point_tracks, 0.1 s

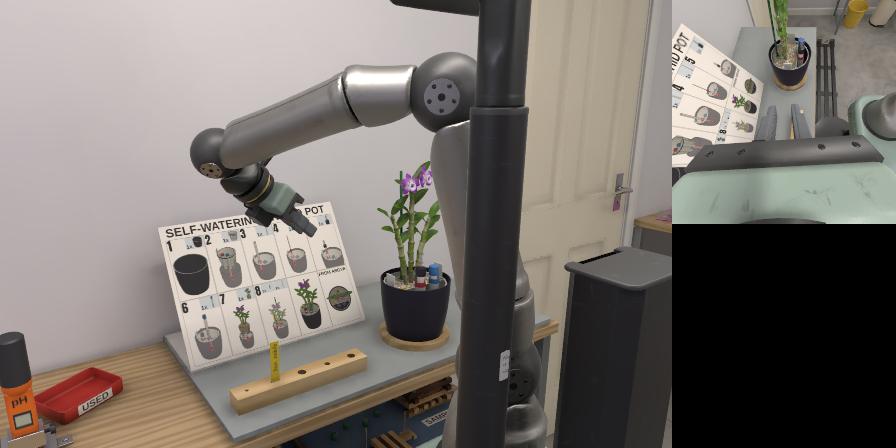R -57 7 959, 57 52 64, 66 18 -73, 20. Base. Camera 562, -2 -97 -25
0: (259.2, 189.7, 0.882)
1: (296.3, 224.7, 0.974)
2: (310.2, 228.9, 0.945)
base: (0.000, 0.000, 0.000)

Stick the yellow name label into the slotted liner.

0: (240.9, 224.7, 0.873)
1: (285.0, 252.2, 0.963)
2: (297.7, 257.5, 0.933)
